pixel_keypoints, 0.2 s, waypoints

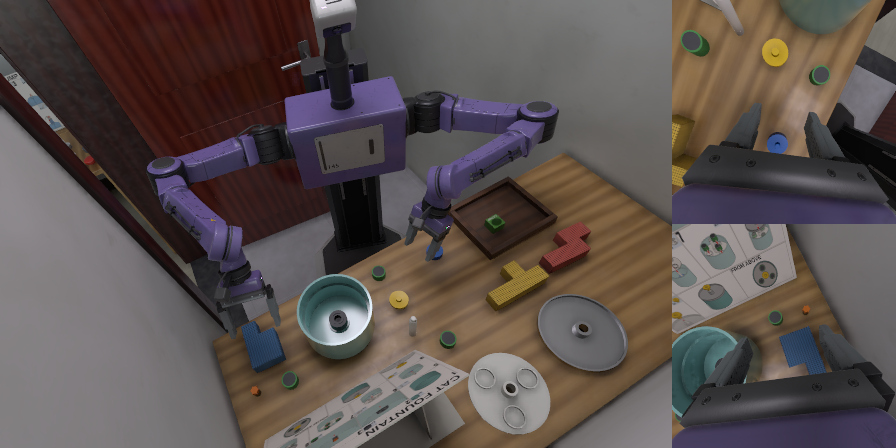R -187 233 869, 24 92 30, -96 26 -3, 94. L 223 63 1002, -14 77 63, -65 -55 53, 62. Base. Camera 983, -14 -60 -79

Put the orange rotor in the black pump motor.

R397619498429677506399689508 L596481500
